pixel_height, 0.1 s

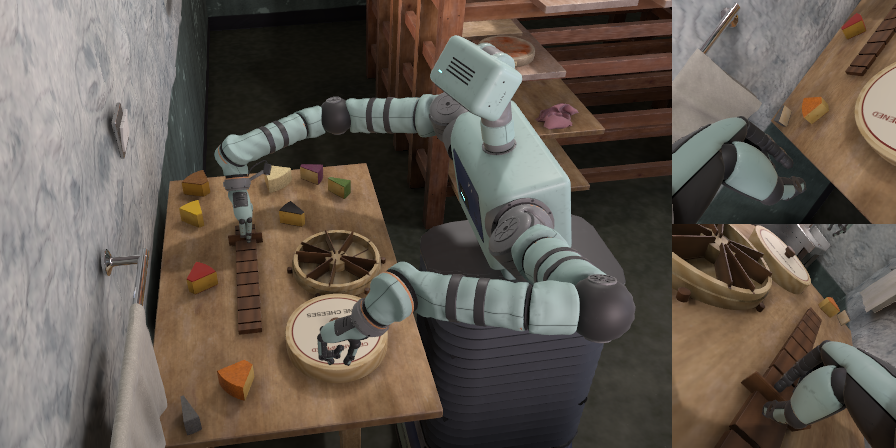R -236 1046 1274, 0 100 0, 13 0 -99, 6, tips 12 26 105, 13 53 106, 5 36 62. L -13 902 759, 0 100 0, 100 0 -3, 6, tips 13 -26 105, 13 -53 105, 5 -37 62. Base. Camera 1098, -1 62 78, 100 2 0

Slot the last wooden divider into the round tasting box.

R247234052500500500498t500503500i500496500m500500500 L338359195500500500499t500501500i500500500m500500500 B500500500
